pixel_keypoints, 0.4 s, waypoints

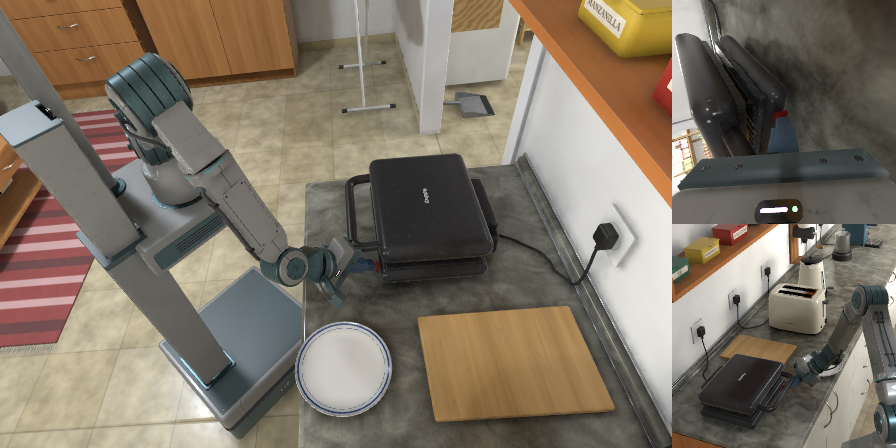R 71 90 917, 74 7 67, -45 79 42, 0. Camera 783, -10 -66 -74

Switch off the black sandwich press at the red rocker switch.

R474552476519553480514563479
